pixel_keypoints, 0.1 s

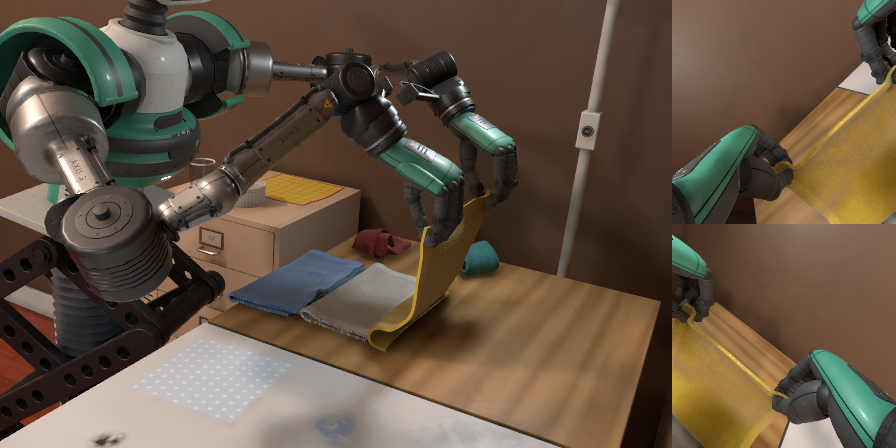R 131 9 924, 8 89 44, 95 7 -31, 0, tips 15 35 126, 19 52 126, 4 48 126, -13 47 122, -28 49 109. L 234 -39 1093, 5 97 24, -76 -12 63, 0, tips 15 -42 123, 20 -58 125, 4 -54 123, -13 -53 122, -28 -55 109. Base. Camera 670, 7 -94 -33

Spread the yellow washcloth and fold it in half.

R610409496602534497616536497t502526490i500485494m501492496r500500500l500501500 L657370500652483498663485498t502484493i500511496m500502499r500499500l500500500
